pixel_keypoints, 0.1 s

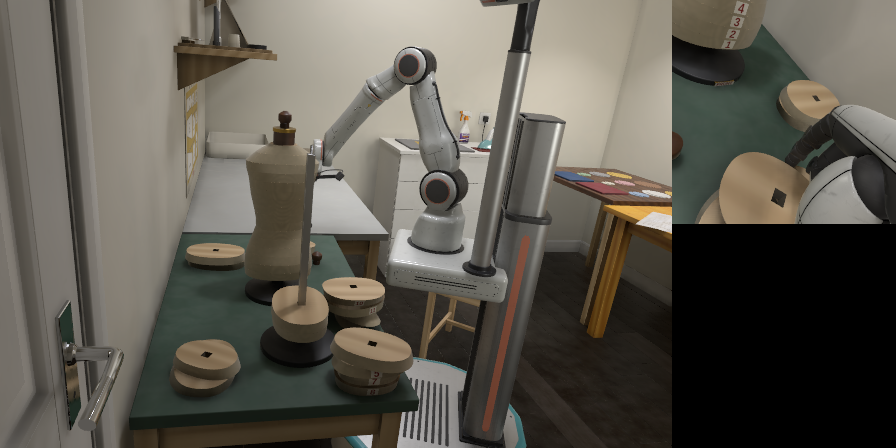R -151 35 1608, -7 96 29, -76 14 -63, 75, tips 21 1 177, 21 131 178, 9 63 89, -14 61 80, -31 59 73. Base. Camera 608, 8 -94 -32

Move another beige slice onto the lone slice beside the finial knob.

R451450491463500496435509485t501484499i501513500m500497510r500499506l500498505 B500500500
